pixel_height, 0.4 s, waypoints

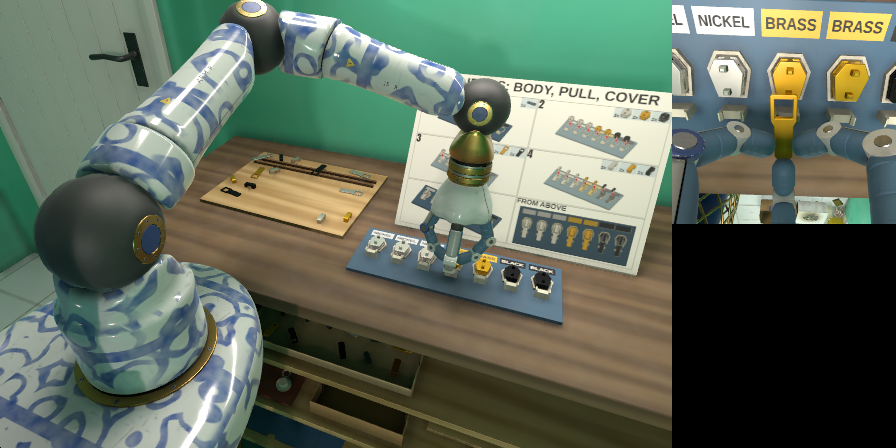R 178 452 537, -5 99 -9, 64 -4 -77, 14, tips 0 -16 133, 14 8 132, -12 7 132. Base. Camera 496, -1 57 82, 100 2 0

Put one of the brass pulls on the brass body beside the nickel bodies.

R451264044500504499496t500502499i498497499m500499500
